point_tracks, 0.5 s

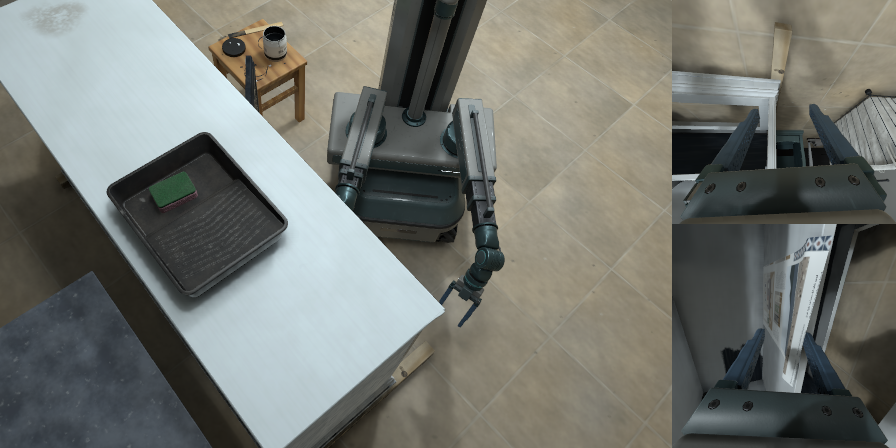R -166 143 1607, -74 67 1, 23 24 94, 56. L 360 289 1687, -39 78 49, 80 55 -24, 74. Camera 1921, 6 -47 -88
0: (309.5, 243.6, 1.606)
1: (275.9, 268.3, 1.572)
2: (284.2, 272.3, 1.643)
10: (468.1, 287.1, 1.627)
11: (461.3, 323.1, 1.675)
12: (436.1, 305.6, 1.698)

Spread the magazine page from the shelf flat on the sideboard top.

0: (307.0, 244.2, 1.593)
1: (274.6, 269.0, 1.566)
2: (277.8, 271.7, 1.600)
10: (468.1, 287.2, 1.627)
11: (461.3, 323.1, 1.675)
12: (436.2, 305.6, 1.698)
